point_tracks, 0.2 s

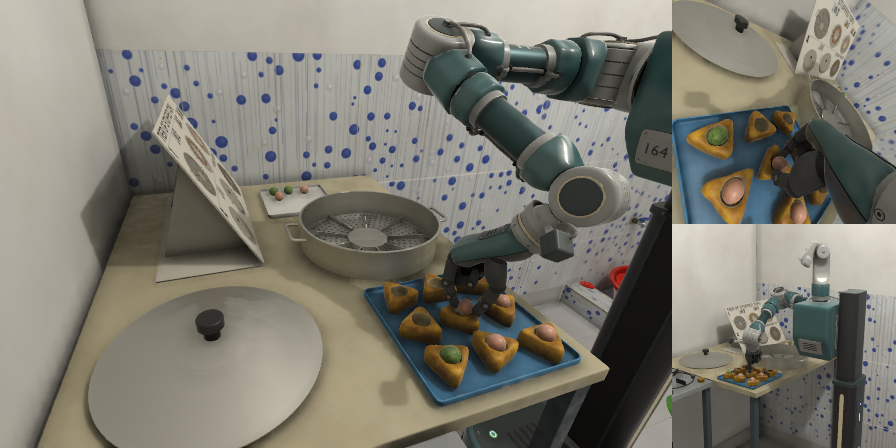R 196 120 556, -3 90 44, -83 -26 48, 9, tips 15 30 124, 15 63 125, 6 44 68, -10 41 60, -22 40 55. Base. Camera 1194, 3 -89 -45
0: (481.0, 232.3, 0.503)
1: (474.6, 306.1, 0.549)
2: (455.5, 299.1, 0.563)
3: (0.015, 0.030, 0.124)
4: (0.015, 0.063, 0.125)
5: (0.006, 0.044, 0.068)
6: (-0.010, 0.041, 0.060)
7: (-0.022, 0.040, 0.055)
base: (0.000, 0.000, 0.000)

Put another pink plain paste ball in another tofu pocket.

0: (481.8, 231.6, 0.501)
1: (475.2, 305.5, 0.548)
2: (456.1, 298.5, 0.562)
3: (0.015, 0.029, 0.124)
4: (0.015, 0.064, 0.125)
6: (-0.010, 0.041, 0.061)
